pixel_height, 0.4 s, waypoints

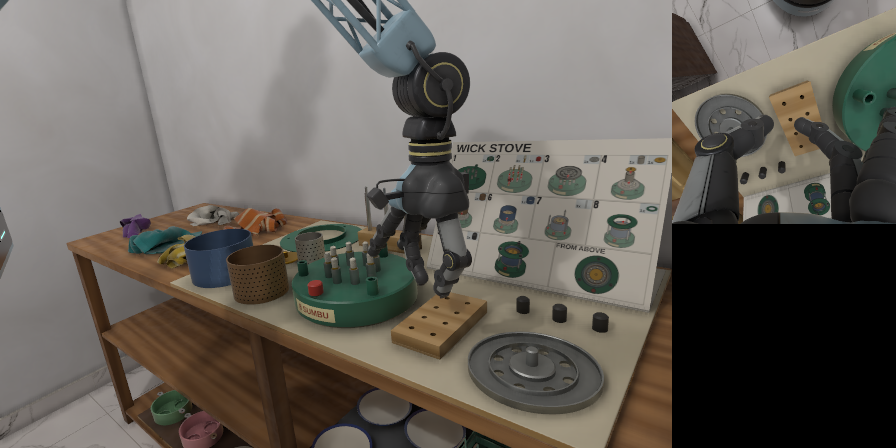R 113 283 616, -5 100 -1, -41 -1 91, 27, tips 0 -26 176, 30 125 157, 0 24 178, -30 125 157. Camera 419, -3 28 96, 99 12 0

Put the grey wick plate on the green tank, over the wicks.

R523314099500529496501t500499500i500500500m500500500r500500500
